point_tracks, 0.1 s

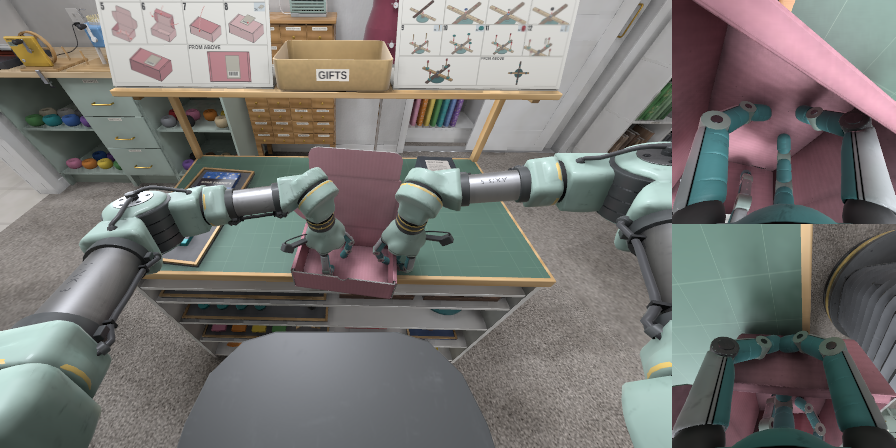R 145 95 628, -4 63 77, -61 60 -52, 5, tips 0 -11 140, 5 -2 137, -13 7 142. L -10 91 647, 14 63 76, -80 -39 46, 36, tips 0 23 143, 21 -12 143, -26 -15 146. Base. Head 0 46. Camera 545, 0 -69 -72
0: (404.7, 232.0, 0.535)
1: (394.7, 257.5, 0.634)
2: (389.9, 264.2, 0.621)
3: (0.000, -0.011, 0.140)
4: (0.005, -0.002, 0.137)
5: (-0.013, 0.007, 0.142)
10: (323.2, 229.8, 0.555)
11: (322.8, 253.2, 0.660)
12: (339.9, 263.0, 0.634)
13: (0.000, 0.023, 0.143)
14: (0.021, -0.012, 0.143)
15: (-0.026, -0.015, 0.146)
base: (0.000, 0.000, 0.000)
head: (0.001, 0.803)

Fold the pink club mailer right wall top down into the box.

0: (400.7, 232.1, 0.538)
1: (394.1, 258.3, 0.635)
2: (389.8, 264.2, 0.625)
3: (0.000, 0.001, 0.132)
4: (-0.012, -0.007, 0.124)
5: (0.011, -0.006, 0.124)
10: (322.5, 234.4, 0.565)
11: (321.3, 256.3, 0.671)
12: (340.9, 267.4, 0.641)
13: (0.000, 0.030, 0.146)
14: (0.027, -0.015, 0.146)
head: (0.002, 0.803)
